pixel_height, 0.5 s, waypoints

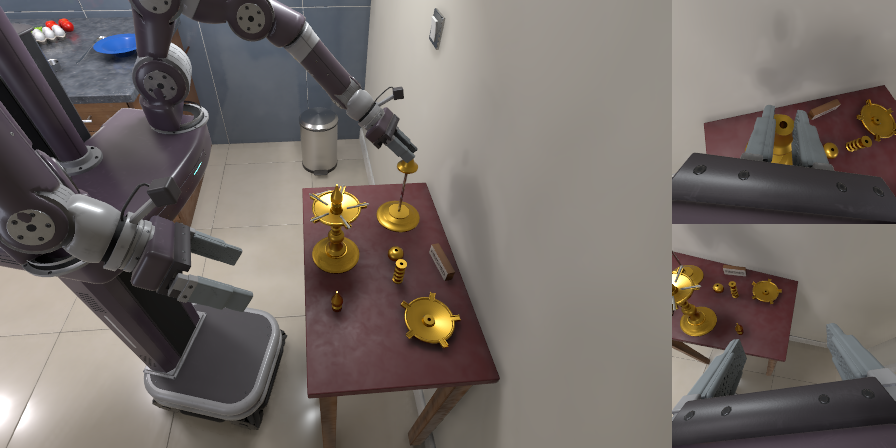R -137 415 280, 77 63 10, 34 -28 -90, 94. L 195 557 758, 75 60 -27, -33 0 -94, 23. Base. Camera 795, 1 74 67, 100 -1 0

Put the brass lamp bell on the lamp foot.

R234275380500500500500 L403182135500500500477 B500500500
